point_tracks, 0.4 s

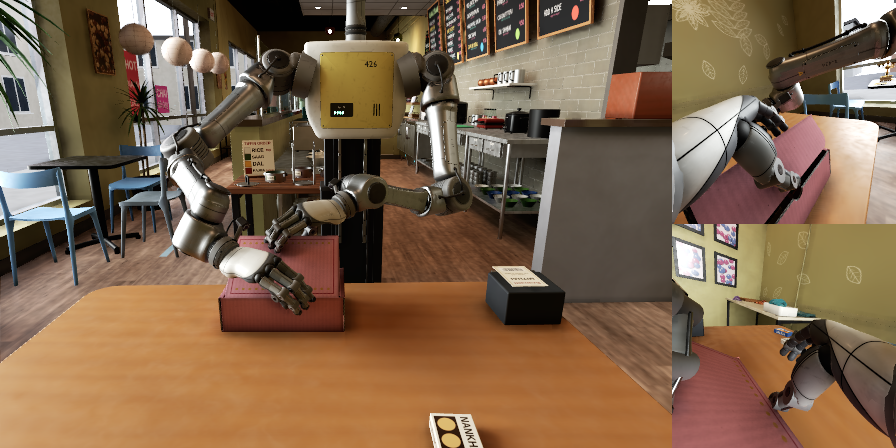R -77 143 785, 62 75 23, 54 -20 -82, 64, tips 12 12 134, 25 93 136, 7 93 135, -11 93 131. L -117 44 936, -63 75 20, 51 20 84, 70, tips 11 -6 134, 25 -93 135, 7 -93 136, -12 -91 131. Base. Camera 1193, 0 -96 -28
0: (251.2, 252.1, 0.757)
1: (284.0, 299.9, 0.819)
2: (304.6, 297.8, 0.750)
3: (0.012, 0.012, 0.134)
4: (0.025, 0.093, 0.136)
5: (0.007, 0.093, 0.135)
6: (-0.011, 0.093, 0.131)
10: (315.9, 201.8, 0.913)
11: (294.4, 245.7, 0.974)
12: (269.9, 239.1, 0.899)
13: (0.011, -0.006, 0.134)
14: (0.025, -0.093, 0.135)
15: (0.007, -0.093, 0.136)
16: (-0.012, -0.091, 0.131)
base: (0.000, 0.000, 0.000)

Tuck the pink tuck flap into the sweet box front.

0: (251.7, 253.0, 0.760)
1: (283.9, 300.5, 0.824)
2: (305.7, 298.4, 0.751)
3: (0.011, 0.006, 0.133)
4: (0.025, 0.092, 0.136)
5: (0.007, 0.092, 0.135)
10: (315.7, 212.7, 0.917)
11: (292.0, 255.1, 0.970)
12: (273.9, 251.2, 0.914)
13: (0.013, -0.017, 0.133)
14: (0.024, -0.090, 0.135)
15: (0.006, -0.086, 0.135)
